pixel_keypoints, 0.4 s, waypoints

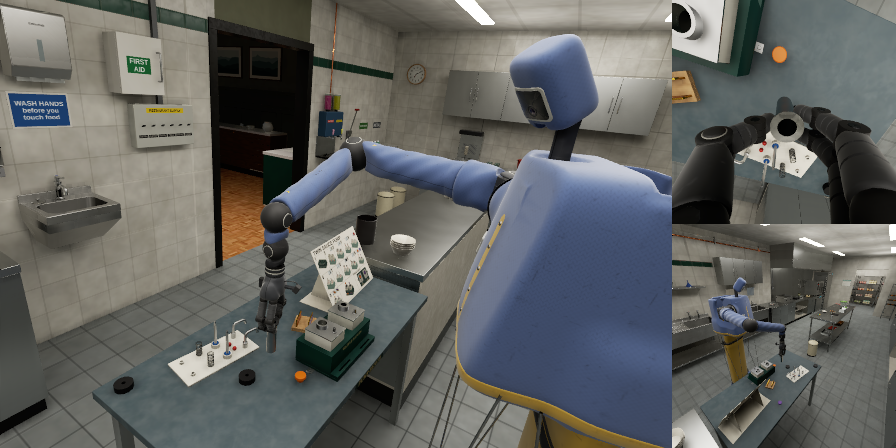R -202 317 1177, -9 94 33, -30 30 -91, 20, tips 0 -21 176, 15 21 178, -15 21 177. Base. Camera 921, 8 -94 -34

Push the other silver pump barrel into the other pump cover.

R478559552477605544474610557t500519492i500483494m500485494 B500500500
